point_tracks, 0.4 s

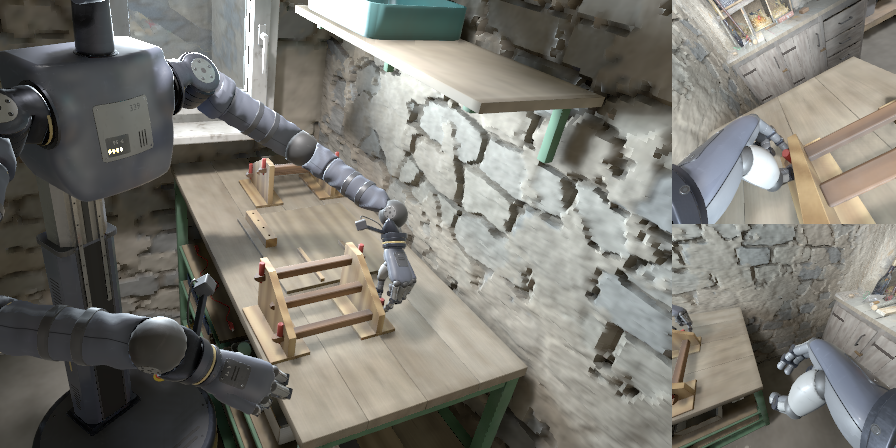R -121 258 861, 4 45 89, 96 22 -16, 36, tips 15 21 124, 24 73 125, 7 72 125, -10 40 66, -21 39 60. L 117 196 1328, -31 86 39, -45 -50 74, 13, tips 15 -27 124, 15 -67 125, 7 -44 73, -10 -41 65, -21 -39 60. Base. Camera 907, 12 -85 -51
0: (246.3, 366.1, 0.754)
1: (244.1, 377.4, 0.866)
2: (276.8, 386.7, 0.857)
3: (0.015, 0.021, 0.124)
4: (0.024, 0.073, 0.125)
5: (0.007, 0.072, 0.125)
6: (-0.010, 0.040, 0.066)
7: (-0.021, 0.039, 0.060)
10: (399.3, 261.1, 1.281)
11: (378.6, 297.2, 1.340)
12: (385.4, 305.3, 1.316)
13: (0.015, -0.027, 0.124)
14: (0.015, -0.067, 0.125)
15: (0.007, -0.044, 0.073)
16: (-0.010, -0.041, 0.065)
17: (-0.021, -0.039, 0.060)
base: (0.000, 0.000, 0.000)

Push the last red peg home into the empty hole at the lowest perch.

0: (246.3, 366.0, 0.754)
1: (244.0, 377.3, 0.866)
2: (277.0, 386.7, 0.857)
4: (0.024, 0.074, 0.125)
10: (401.9, 254.4, 1.274)
11: (381.0, 291.0, 1.334)
12: (387.9, 299.1, 1.309)
13: (0.015, -0.028, 0.124)
14: (0.015, -0.066, 0.125)
15: (0.007, -0.043, 0.074)
17: (-0.022, -0.039, 0.060)
